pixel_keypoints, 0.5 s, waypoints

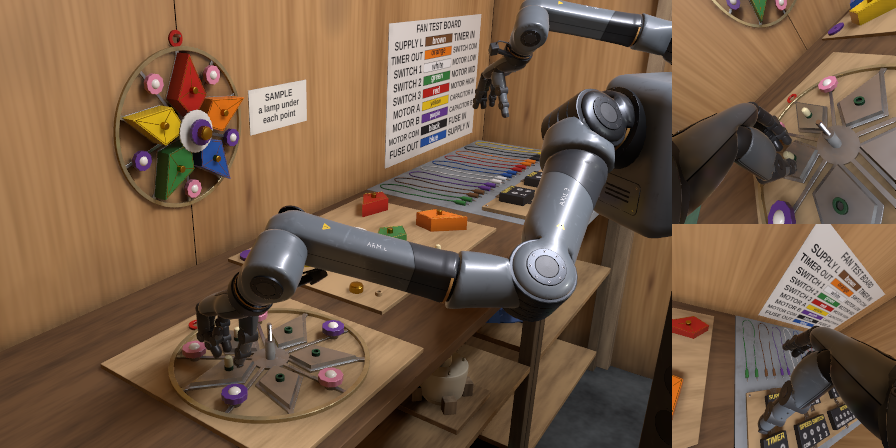R 383 -285 1572, 0 93 36, -30 -34 89, 96, tips 17 -13 122, 29 106 123, 6 107 125, -18 107 121. L -161 195 980, -9 91 40, 73 33 -60, 23, tips 16 -27 124, 25 -66 125, 6 -66 125, -13 -40 65. Base. Camera 586, 0 -93 -36

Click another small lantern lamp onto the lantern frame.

R658251500 L425513528430625525416605533t500501500i500499500m500499500r500500502 B500500500
